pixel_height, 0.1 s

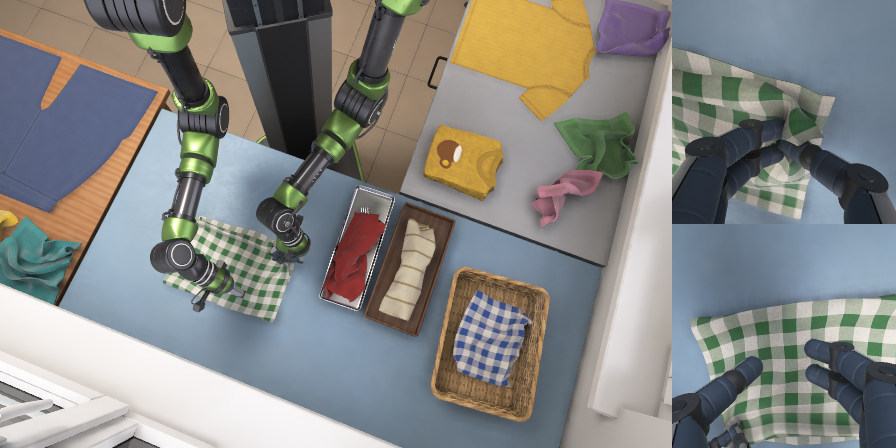R -280 1163 96, 2 99 -14, -93 7 35, 34, tips 0 -26 145, 12 25 147, -12 25 147. L -138 1236 193, -30 93 -19, 91 22 -34, 0, tips 0 6 142, 12 -6 144, -12 -6 144. Base. Camera 1268, 1 97 23, 100 -1 0

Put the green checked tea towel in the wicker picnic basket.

R242300086508500503500t500500500i500500500m500500500 L283257033496499506500t500486493i500510495m500511496 B500500500
